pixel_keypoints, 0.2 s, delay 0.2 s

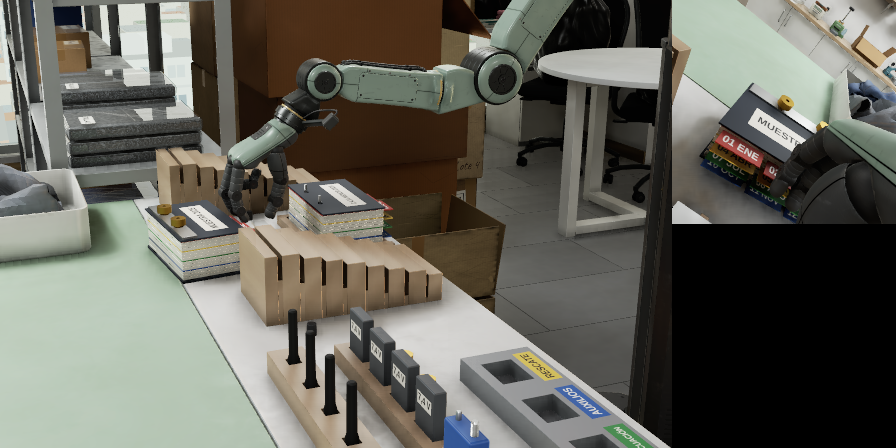R -143 -24 1726, -2 95 30, -94 9 -33, 31, tips 19 32 148, 31 83 150, 8 80 150, -13 48 80. Base. Camera 583, -1 -95 -31

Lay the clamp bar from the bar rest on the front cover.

R432393512447486512418490511t500499501i499498500m501508502r500499499 B500500500
